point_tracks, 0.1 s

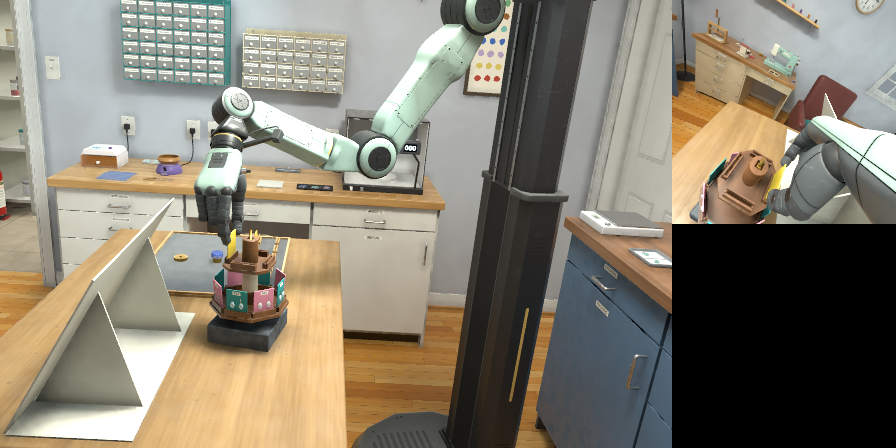R -208 16 1134, 5 96 29, -20 29 -94, 23, tips 19 26 149, 20 84 150, 8 52 87, -14 48 77. Base. Camera 601, 6 -95 -31
0: (223.6, 171.5, 1.099)
1: (234.1, 227.5, 1.154)
2: (226.1, 234.2, 1.113)
3: (0.019, 0.026, 0.149)
4: (0.020, 0.084, 0.150)
5: (0.008, 0.052, 0.087)
6: (-0.014, 0.048, 0.077)
base: (0.000, 0.000, 0.000)

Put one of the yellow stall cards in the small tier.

0: (223.4, 173.1, 1.099)
1: (233.9, 229.1, 1.153)
2: (226.3, 235.5, 1.115)
3: (0.019, 0.027, 0.148)
4: (0.020, 0.082, 0.149)
